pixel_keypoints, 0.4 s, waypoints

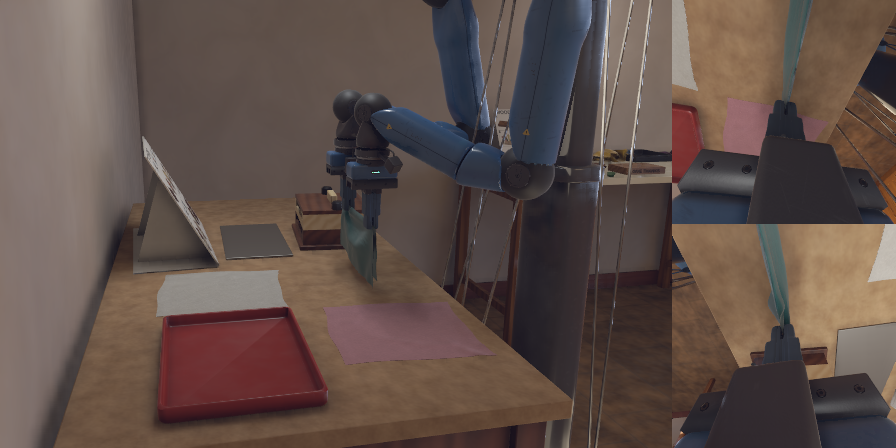R 28 -45 1484, -1 97 24, -97 5 -24, 2. L 71 -4 1315, -1 97 24, 97 -5 24, 2. Base. Camera 460, 1 -97 -24

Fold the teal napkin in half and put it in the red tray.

R512392500515469499507470501 L535409500540495501527496499 B500500500
